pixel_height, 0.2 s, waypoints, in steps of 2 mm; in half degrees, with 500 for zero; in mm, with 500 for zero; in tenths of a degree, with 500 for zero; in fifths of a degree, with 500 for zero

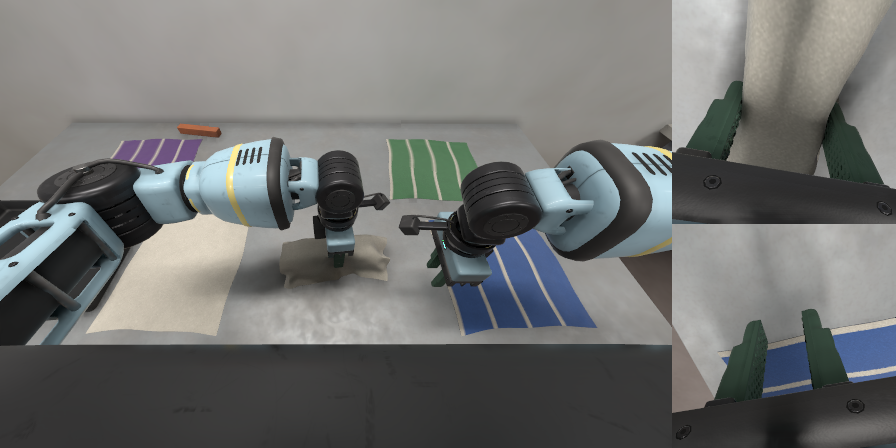R 193 423 182, 0 100 -1, 0 1 100, 27. L 2 459 251, -1 100 0, 12 0 -99, 54. Base. Head 0 55. Camera 1311, 0 82 57, 100 0 0

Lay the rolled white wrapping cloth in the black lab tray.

R435272444 L327242436500501500491 B500500500 E500500
